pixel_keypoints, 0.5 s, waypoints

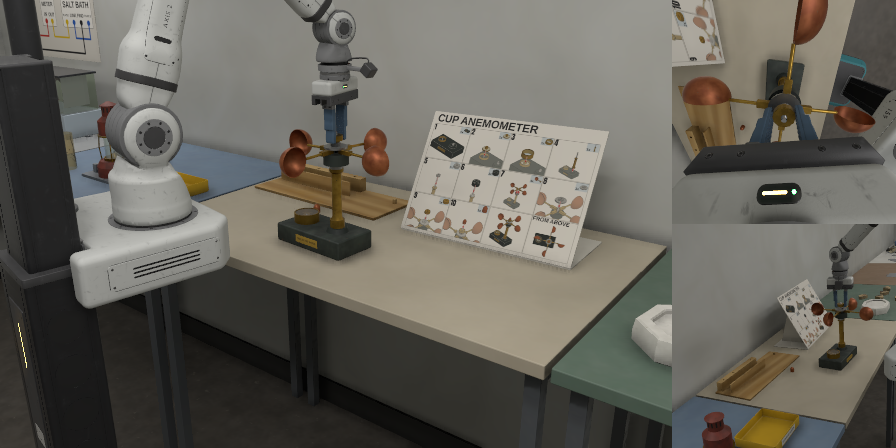R 0 -189 1488, 2 94 34, -53 30 -79, 31. Base. Camera 594, -2 -94 -34

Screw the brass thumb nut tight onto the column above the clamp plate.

R498283501504368486495367515 B500500500
